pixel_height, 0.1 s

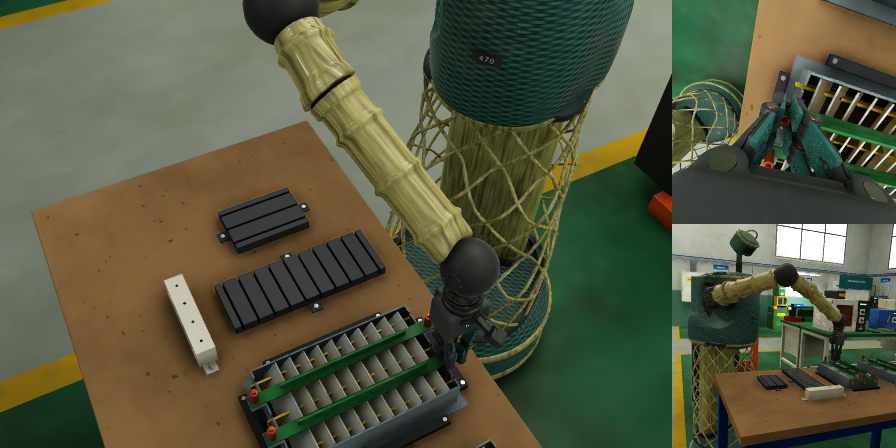R 196 1086 657, 0 100 0, -89 0 -46, 9. Base. Camera 1166, 0 76 65, 100 0 0

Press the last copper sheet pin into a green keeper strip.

R449349078500500500513 B500500500
